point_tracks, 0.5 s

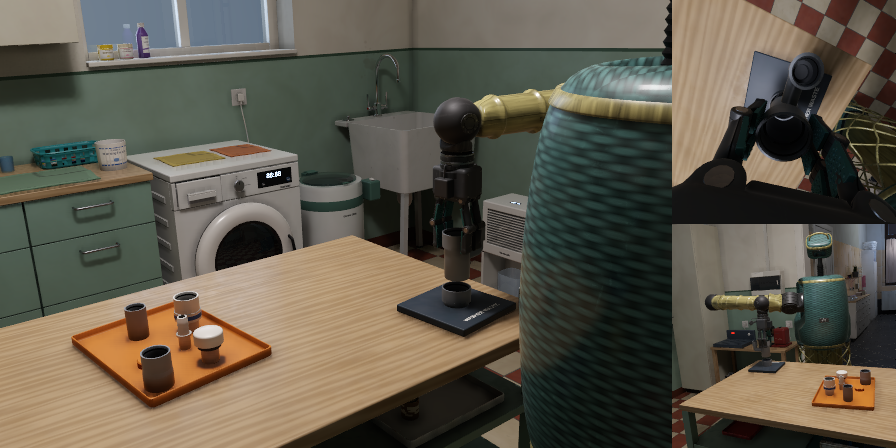R 236 30 1270, 5 96 29, 66 18 -73, 55. Base. Camera 561, -4 -96 -29
0: (456.1, 178.6, 1.235)
1: (441.0, 234.9, 1.297)
2: (471.6, 242.5, 1.243)
base: (0.000, 0.000, 0.000)

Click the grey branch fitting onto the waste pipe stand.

0: (456.9, 187.3, 1.243)
1: (443.0, 243.6, 1.300)
2: (469.4, 250.7, 1.252)
